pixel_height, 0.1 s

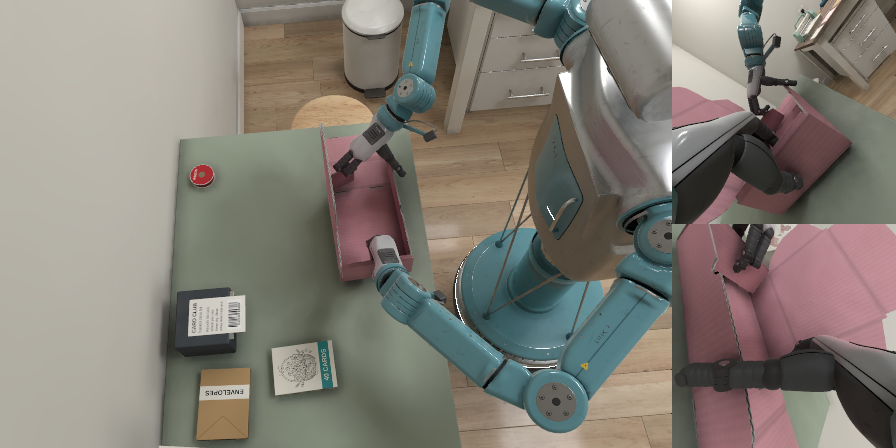R 1 1091 698, -30 95 6, -74 -19 -65, 70, tips 97 -16 85, 23 66 97, 5 72 103. L 39 1091 458, -24 95 19, 13 23 -96, 18, tips 13 -21 126, 17 -58 124, 6 -50 69. Base. Camera 1143, -4 89 45, 100 4 0

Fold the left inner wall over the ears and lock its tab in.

R355166045501501498499t499499501i500500500m500496500 L374260053502500500485t501485497i501503499m500501499
